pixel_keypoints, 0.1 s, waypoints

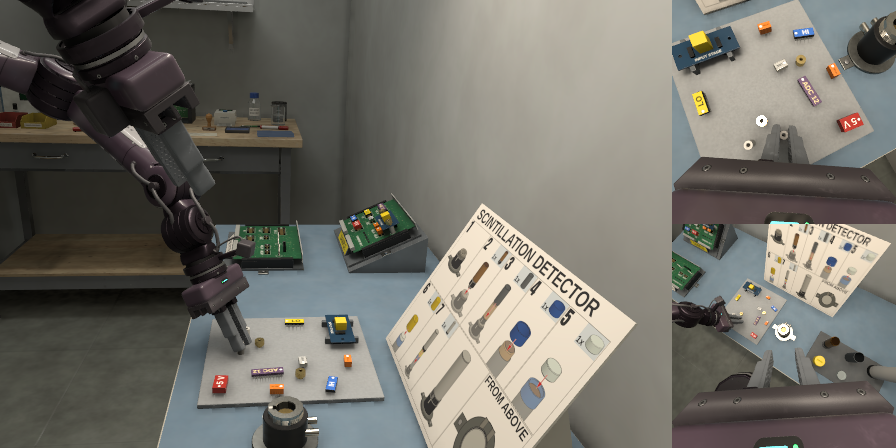R -142 -47 527, 32 72 61, 69 26 -67, 31. L -161 198 925, 40 91 12, -38 28 -88, 11. Base. Camera 1321, 4 -95 -32

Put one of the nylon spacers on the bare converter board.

R283258502 L374562495401662498407654489
